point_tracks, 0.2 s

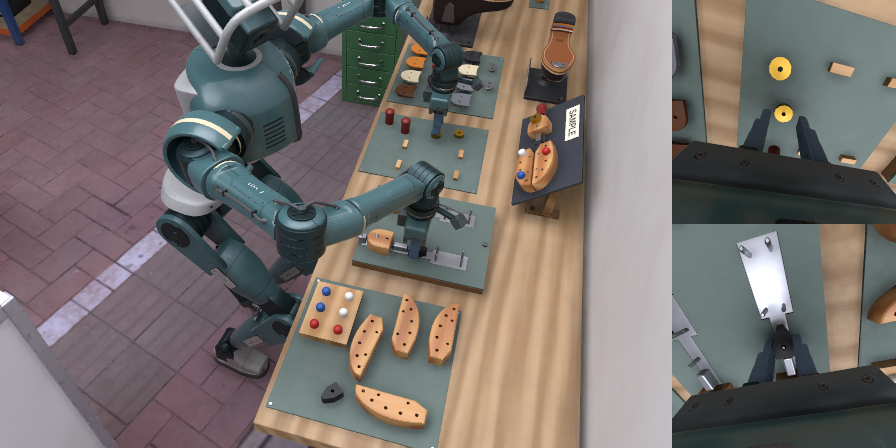R 177 54 1333, 1 67 74, -29 71 -64, 25. L 275 -267 1612, 1 67 74, -28 71 -64, 37. Base. Camera 1058, -1 -67 -74
0: (419.8, 210.0, 1.244)
1: (416.6, 239.7, 1.347)
2: (412.5, 254.5, 1.319)
10: (442.3, 86.5, 1.524)
11: (435.0, 130.4, 1.594)
12: (438.6, 117.7, 1.630)
base: (0.000, 0.000, 0.000)

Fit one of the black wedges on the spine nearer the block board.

0: (419.8, 210.3, 1.245)
1: (416.8, 238.4, 1.351)
2: (412.1, 256.5, 1.316)
10: (442.3, 86.5, 1.524)
11: (435.0, 130.4, 1.594)
12: (438.7, 117.7, 1.630)
